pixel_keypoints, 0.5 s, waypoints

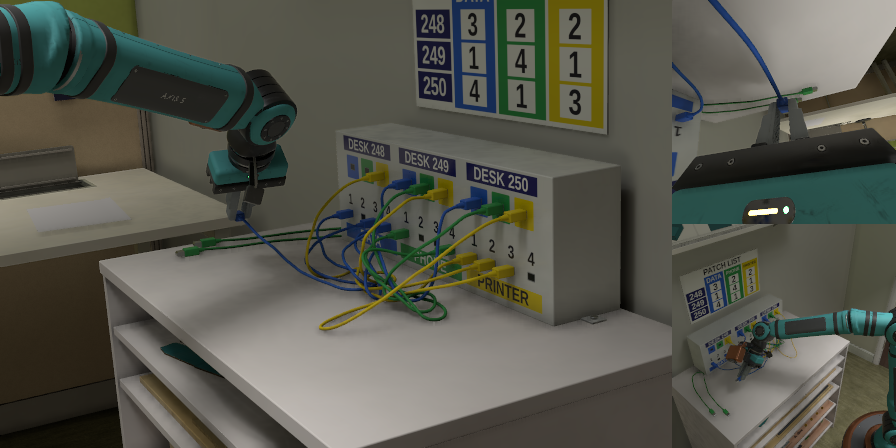R -151 -22 1576, -20 63 75, -92 14 -36, 13. Camera 436, -6 -97 -24

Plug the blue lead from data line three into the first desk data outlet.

R407348507438424502427423514
